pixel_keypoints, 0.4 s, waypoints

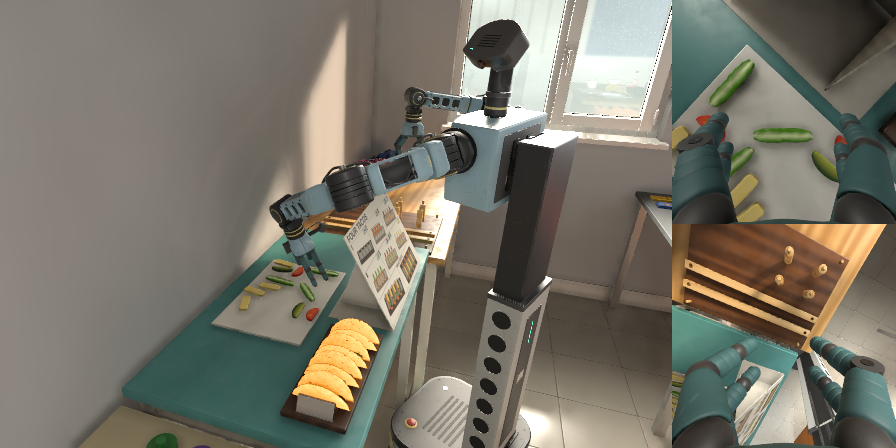R 283 -259 1725, -1 91 41, 100 -2 7, 53, tips 19 -35 131, 19 35 131, -19 35 131, -19 -35 131. L -74 136 1370, 31 80 52, 39 39 -83, 112, tips 19 66 131, 19 -66 131, -19 -66 131, -19 66 131. Base. Camera 1629, 1 -91 -42

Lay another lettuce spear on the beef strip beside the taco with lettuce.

R575351500561398500583397500t500500500i500500500m500500500r500500500 L461548522483609522468577520t500501500m500501500r500499500 B500500500
